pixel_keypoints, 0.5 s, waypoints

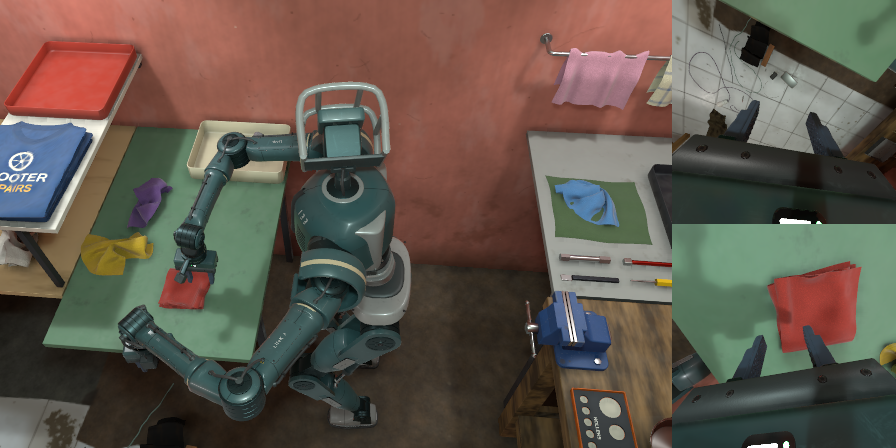R -392 159 1665, -5 60 80, -100 -7 0, 52. L -436 351 1421, 1 61 79, 100 -8 5, 66. Base. Camera 2274, -1 -61 -79

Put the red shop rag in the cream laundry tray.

R360562526378595525355593525 L312676500 B500500500
